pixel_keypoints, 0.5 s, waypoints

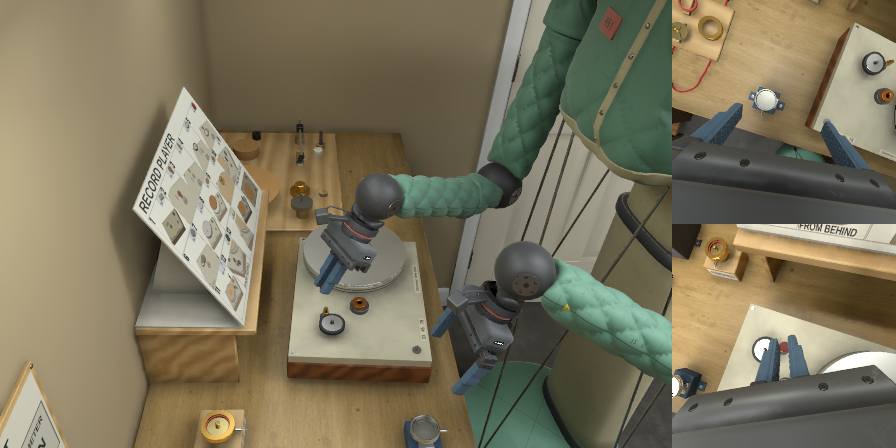R -24 119 1161, -49 82 30, -50 -55 67, 13. L 189 224 990, -45 74 50, -16 -62 77, 110. Base. Camera 1790, 4 -78 -62

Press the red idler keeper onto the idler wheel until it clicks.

R525552491496631493491621486 L652626500 B500500500
